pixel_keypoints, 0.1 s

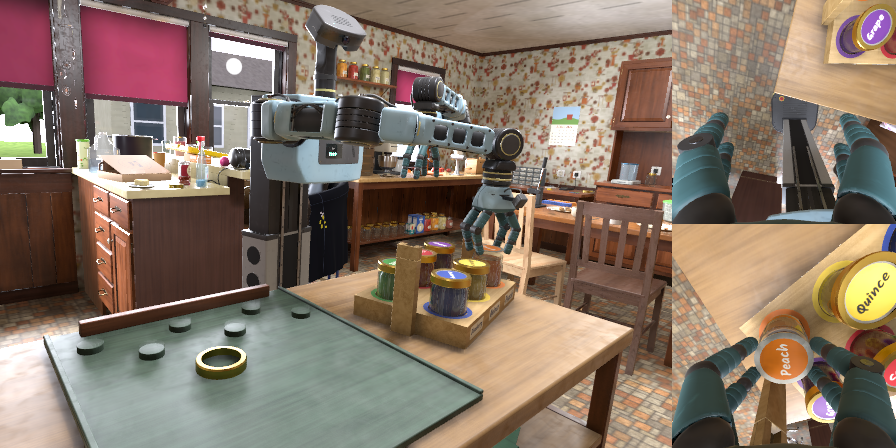R 334 49 969, -5 98 19, -95 1 -31, 53, tips 19 -35 131, 19 34 131, -19 35 131, -19 -34 131. L 233 -141 1218, -5 98 19, -58 13 -81, 112, tips 19 66 131, 19 -66 131, -19 -66 131, -19 66 131. Base. Camera 340, 5 -98 -19

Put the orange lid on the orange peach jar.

R656458502662537501637538503t500500500i500500500m500498500r500501500 L587356500 B500500500
